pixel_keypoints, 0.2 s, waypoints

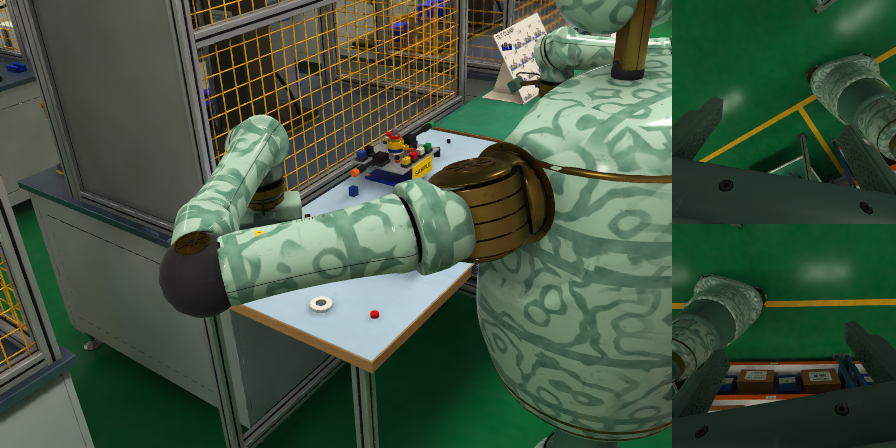R 435 -144 1407, 6 88 48, 43 -46 78, 110. L -103 69 1091, 5 87 50, 99 -10 7, 110. Base. Camera 990, -7 -87 -49

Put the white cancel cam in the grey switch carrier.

R716308500 L427463500 B529449516
